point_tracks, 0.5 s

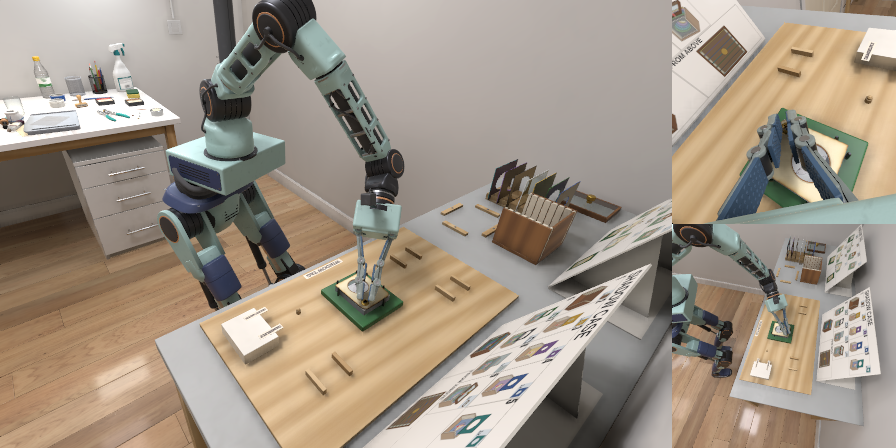R 62 134 749, -17 94 -30, -98 -14 12, 10. Base. Camera 1379, 5 -84 -54
0: (373.9, 233.2, 0.784)
1: (373.1, 291.1, 0.747)
2: (358.4, 288.7, 0.750)
base: (0.000, 0.000, 0.000)

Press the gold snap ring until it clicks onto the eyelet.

0: (373.5, 237.5, 0.787)
1: (372.6, 295.4, 0.750)
2: (357.9, 293.0, 0.754)
